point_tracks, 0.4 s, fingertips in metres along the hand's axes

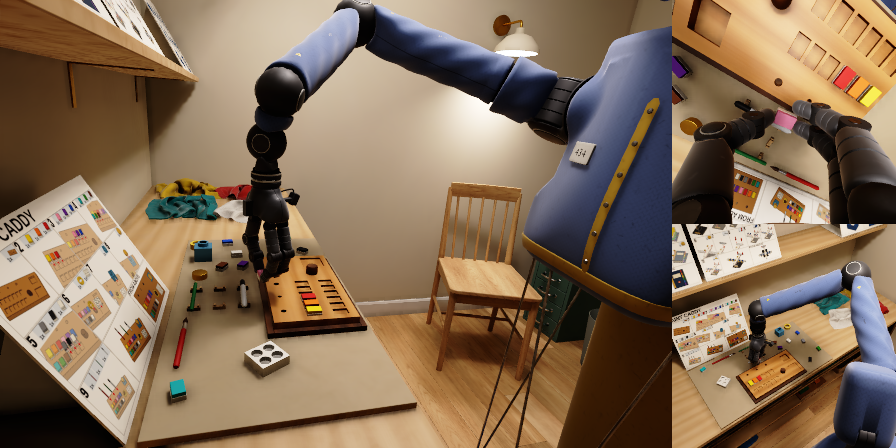R -152 92 828, -7 95 30, 68 27 -68, 22, tips 0 -23 177, 15 20 177, -15 23 178. Base. Camera 1237, 8 -95 -30
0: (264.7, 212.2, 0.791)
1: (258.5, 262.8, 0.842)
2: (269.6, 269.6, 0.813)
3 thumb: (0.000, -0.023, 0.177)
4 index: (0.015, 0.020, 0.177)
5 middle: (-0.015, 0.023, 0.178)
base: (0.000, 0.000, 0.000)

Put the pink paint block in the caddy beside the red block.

0: (277.2, 214.0, 0.788)
1: (272.4, 266.2, 0.833)
2: (284.4, 268.2, 0.825)
3 thumb: (0.000, -0.020, 0.176)
4 index: (0.015, 0.020, 0.178)
5 middle: (-0.015, 0.017, 0.177)
